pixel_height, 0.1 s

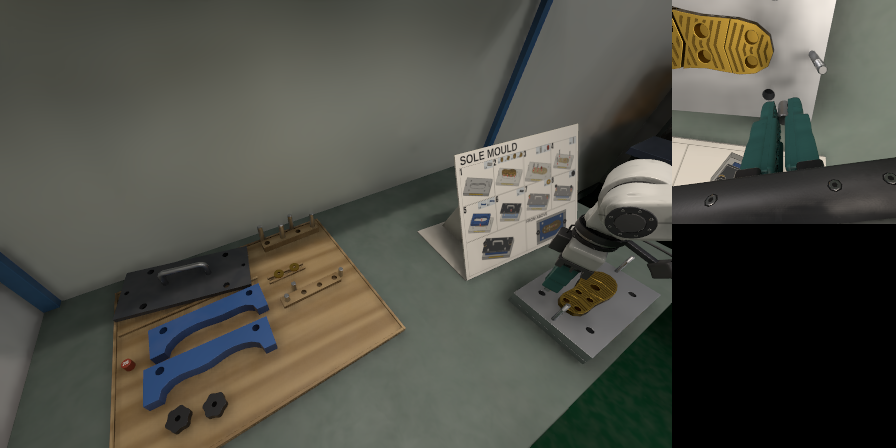R 442 449 323, 0 100 0, -71 0 -70, 10. Base. Head -35 42. Camera 541, 0 67 74, 100 0 0

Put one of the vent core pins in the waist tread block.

R585280100500501500491 B500500500 E501500
